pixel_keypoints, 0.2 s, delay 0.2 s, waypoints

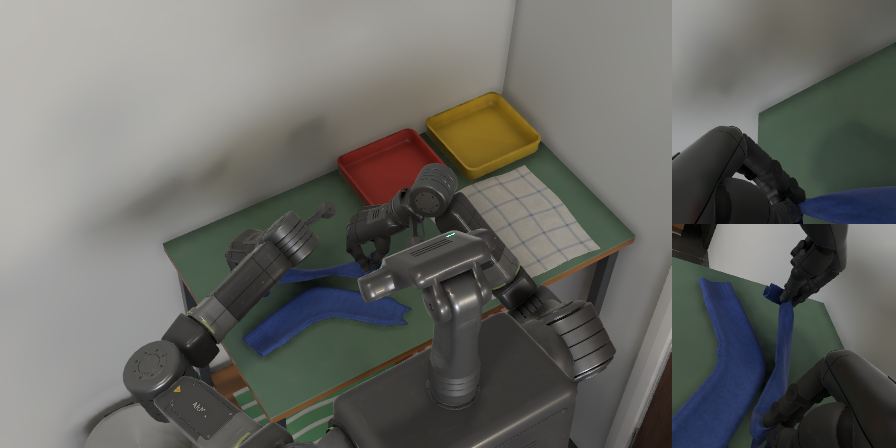R 57 69 1931, 0 65 76, -99 -11 10, 0, tips 14 38 125, 24 48 125, 6 50 126, -10 41 57, -22 41 52. L -137 88 1915, 1 65 76, 72 52 -45, 0, tips 15 -39 125, 25 -48 125, 6 -48 125, -10 -40 59, -21 -40 54. Base. Camera 1588, -1 -65 -76

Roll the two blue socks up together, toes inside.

R534496496539562496528560496t507545474i492480489m497478486r500502498l500501499 L421510498429579498422570498t507457474i491521489m498521486r500499498l500499498 B499499500
